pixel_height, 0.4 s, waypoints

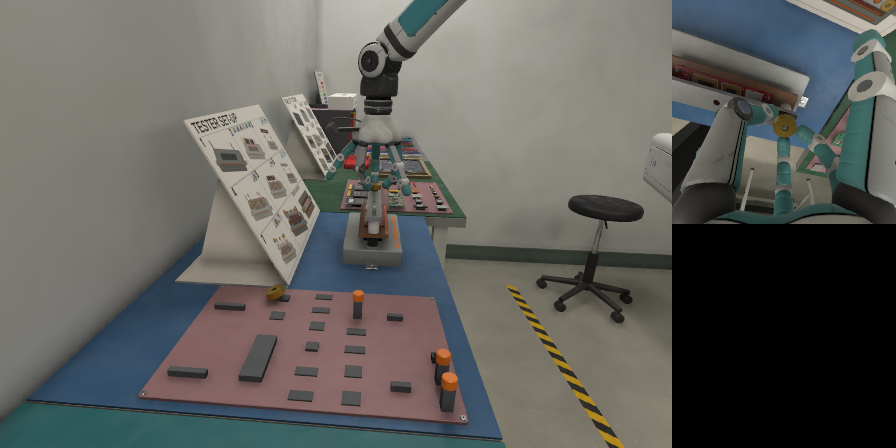R 90 217 919, 0 100 0, 65 -1 76, 33, tips 0 -25 146, 103 -33 137, 14 20 146, -15 20 146, -103 -33 138. Camera 322, 1 32 95, 100 -2 0

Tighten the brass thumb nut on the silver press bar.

R374182105499403499501t500499500i509497492m499499500r500500500l491497492
